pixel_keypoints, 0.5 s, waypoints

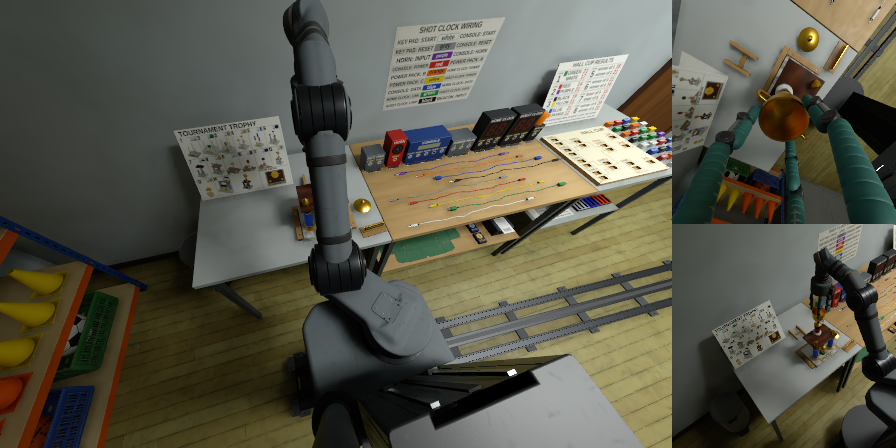R -59 -235 697, 0 55 83, 100 3 -2, 74. Base. Head -17 56. Camera 1564, 0 -56 -83

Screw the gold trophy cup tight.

R477329498463384498498385499 B500500500
